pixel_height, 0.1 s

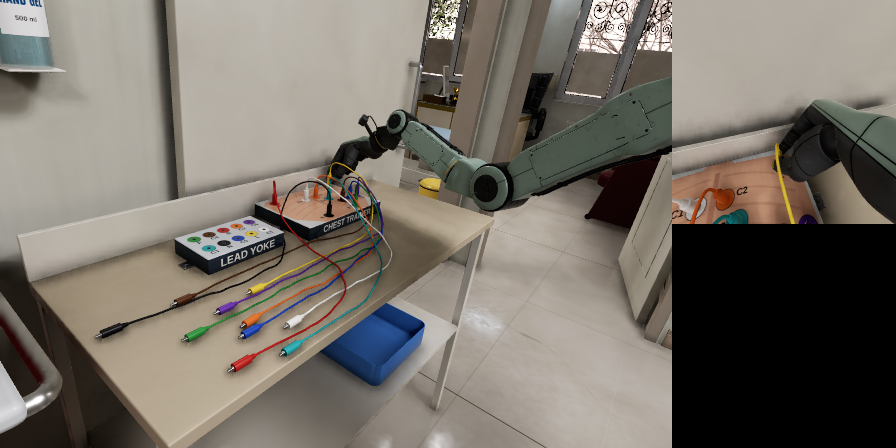R 21 352 1171, -54 82 -20, -31 2 95, 0, tips 17 41 149, 22 67 150, 8 54 76, -14 52 67. Base. Camera 424, 4 40 92, 100 -9 0

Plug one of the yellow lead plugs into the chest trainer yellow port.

R331177067500500500501t503509497i501492497m500499501r500500500 B500500500
